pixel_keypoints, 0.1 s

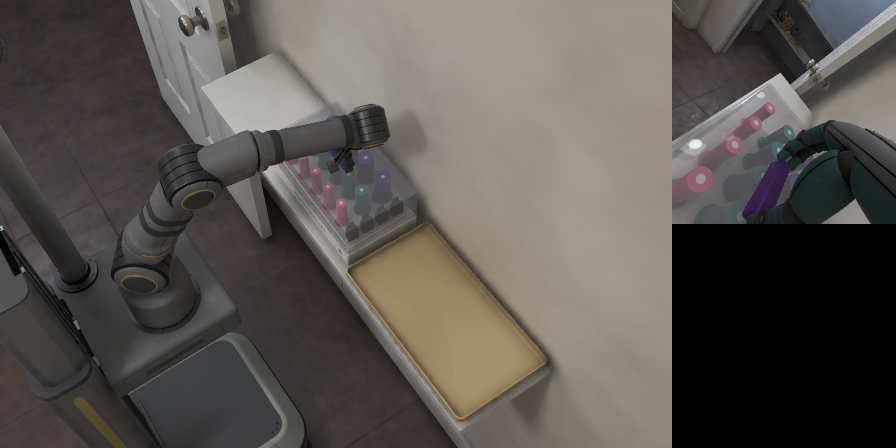R 7 -135 1528, 10 52 85, -54 -69 48, 55, tips 13 4 105, 18 71 105, 4 72 105. Base. Camera 1347, -4 -55 -83

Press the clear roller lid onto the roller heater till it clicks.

R496341503511414505495384501t501521498i499486499m499492499 B500500500
